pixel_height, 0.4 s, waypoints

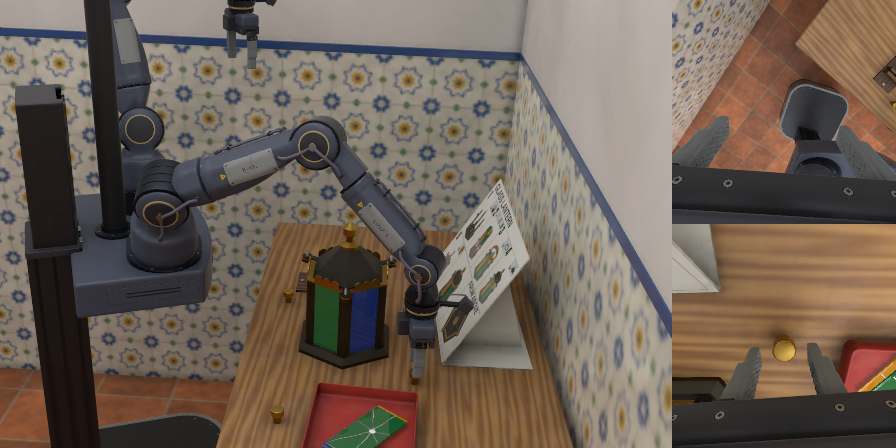R 199 993 1456, 0 100 0, 2 0 -100, 46. L -224 568 2192, 0 100 0, 51 0 -86, 110. Camera 1040, 2 43 90, 100 -4 0

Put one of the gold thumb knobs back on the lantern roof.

R415372025500500500496 L241057472
